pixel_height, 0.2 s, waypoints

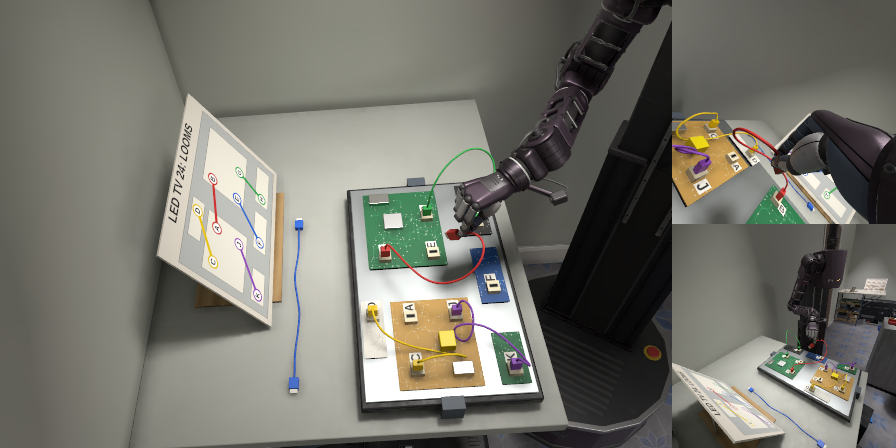R 177 842 649, -44 86 -27, -78 -51 -37, 0, tips 13 33 105, 14 43 105, 6 38 53, -9 36 47, -18 35 42. Base. Camera 1040, -5 78 63, 100 6 0

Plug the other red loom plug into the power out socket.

R462237199484503489500t502521491i504479491m500500500r500500500l500500500 B500500500
